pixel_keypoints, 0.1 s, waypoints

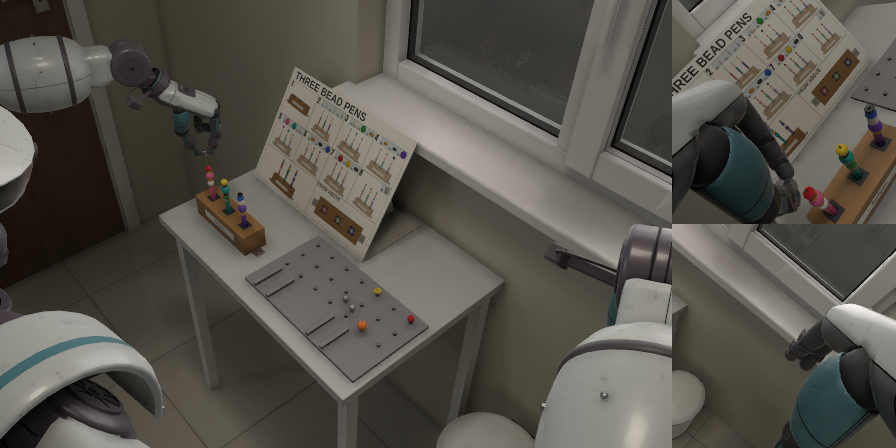R 345 142 811, -1 75 67, 64 -51 58, 119, tips 21 -14 152, 30 130 154, 6 130 155. L -297 -173 1545, 4 74 68, -97 19 -15, 1, tips 22 -42 153, 25 -69 155, 9 -56 78. Base. Camera 1823, 0 -74 -67

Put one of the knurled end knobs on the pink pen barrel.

R819573499764734500809626499 L359317500364386500373384500t502491498i501508497m500501501 B500499501
